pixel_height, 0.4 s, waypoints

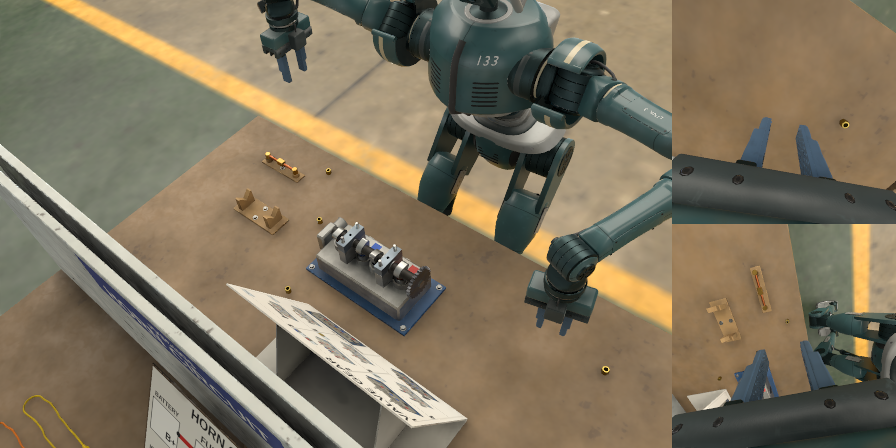R -213 827 1174, 0 100 0, 67 0 74, 40. L 263 1046 593, -2 100 0, 89 2 -46, 32. Base. Camera 1141, -11 76 64, 99 14 0

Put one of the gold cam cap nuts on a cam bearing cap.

R294070314 L593349060501449500500 B500500500
